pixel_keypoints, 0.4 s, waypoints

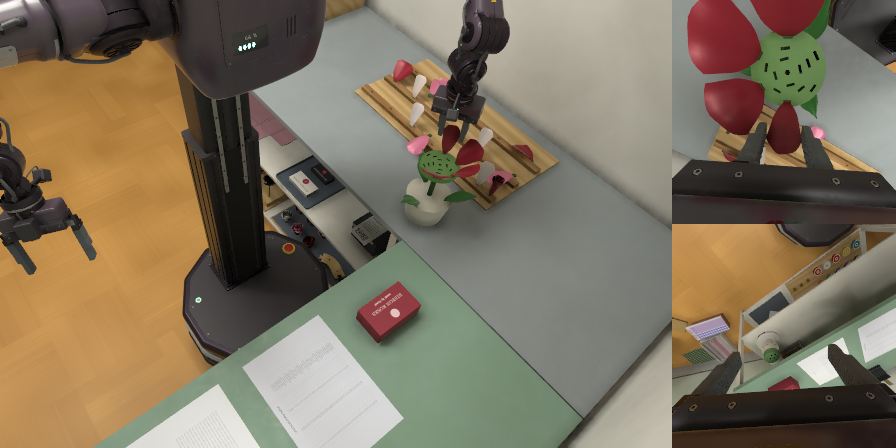R -538 70 965, 18 81 55, 97 -23 2, 110. L 286 -224 1220, 4 53 85, -90 -35 27, 43. Base. Camera 1822, 8 -58 -81

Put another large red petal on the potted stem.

R194476500 L621309500595356504633372495 B500500500
